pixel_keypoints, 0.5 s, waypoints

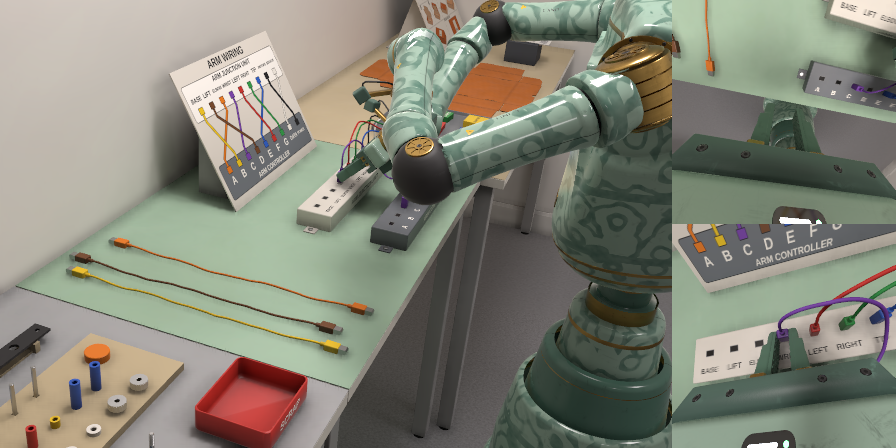R 20 -106 1691, -71 46 53, 37 -40 84, 15. L 117 -88 1408, -6 89 46, 38 -40 83, 27. Base. Camera 729, 7 -89 -45

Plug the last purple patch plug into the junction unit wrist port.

R550386503507432506509427499 L572325500569416500560430500 B500500500
